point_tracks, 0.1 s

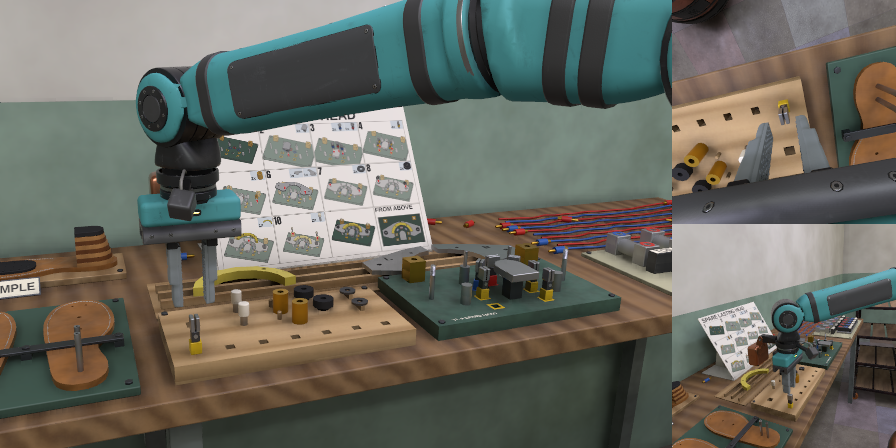R -171 83 786, -2 96 28, -93 8 -35, 26. Base. Camera 379, 2 -96 -28
0: (187.9, 195.3, 0.752)
1: (211.5, 290.0, 0.794)
2: (172.8, 294.7, 0.778)
base: (0.000, 0.000, 0.000)

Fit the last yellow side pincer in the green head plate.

0: (188.6, 214.1, 0.759)
1: (211.9, 307.1, 0.801)
2: (173.5, 312.0, 0.785)
